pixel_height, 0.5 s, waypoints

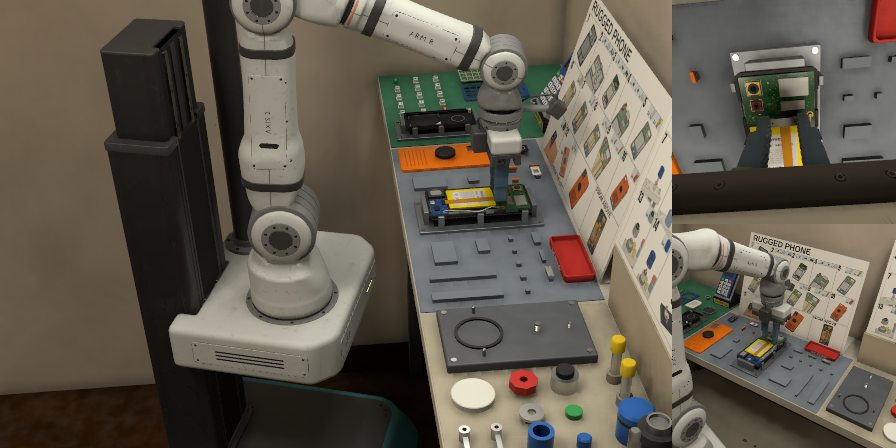R 215 877 1429, 0 100 0, 4 0 -100, 25. Camera 930, -3 55 84, 100 6 0

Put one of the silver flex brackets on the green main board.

R497190048499499501494
